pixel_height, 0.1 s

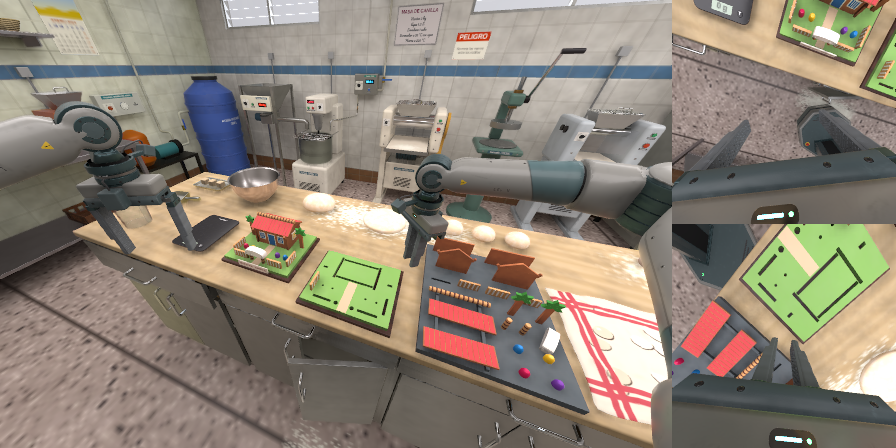R 216 452 469, 0 100 0, -27 0 96, 24. L -409 341 397, 0 100 0, 100 0 9, 128. Base. Camera 593, 0 58 82, 100 0 0

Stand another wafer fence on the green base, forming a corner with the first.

R431262126500523499500 L159245252500500500500 B500500500
